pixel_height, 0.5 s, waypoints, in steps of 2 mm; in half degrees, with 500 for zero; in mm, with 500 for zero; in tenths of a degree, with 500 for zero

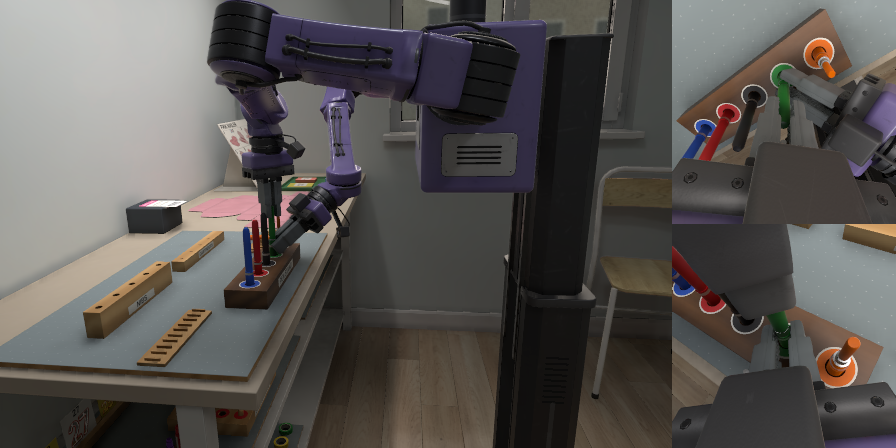R -134 316 995, -70 57 -42, -51 1 86, 14. L -142 240 990, 0 100 0, 81 0 59, 12. Base. Camera 1183, -1 26 96, 100 3 0

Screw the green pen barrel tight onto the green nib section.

R276244434500500500486 L270210472501638500495 B500500500
